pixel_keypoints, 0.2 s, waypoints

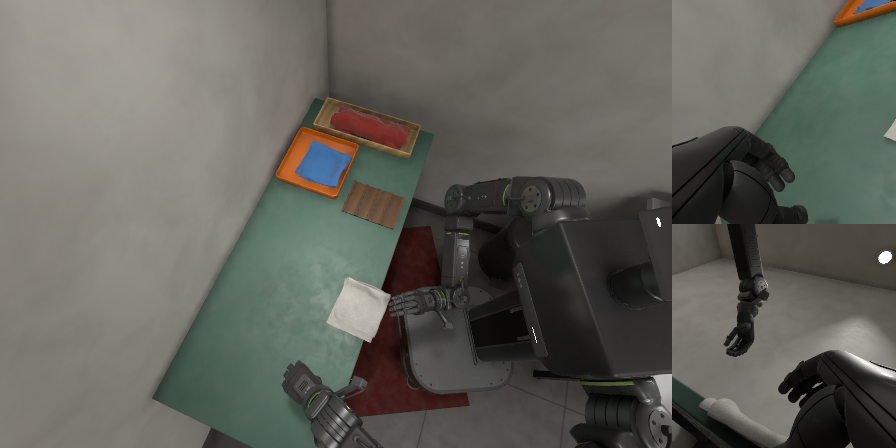R 170 254 949, -94 30 17, -27 -32 -91, 53, tips 12 7 105, 18 72 105, 3 73 105, -10 72 102, -23 74 92. L -65 347 761, 0 39 92, 76 59 -25, 22, tips 13 -22 104, 18 -56 105, 3 -57 105, -10 -57 103, -23 -58 92. Base. Camera 1783, -1 -39 -92

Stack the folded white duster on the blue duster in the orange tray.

R599619513558634503557631511t500500500i500500499m500500499r500500500l500499500 L466727500477733501465716499t500500500i500499500m500500500r500501500l499500501 B500499500
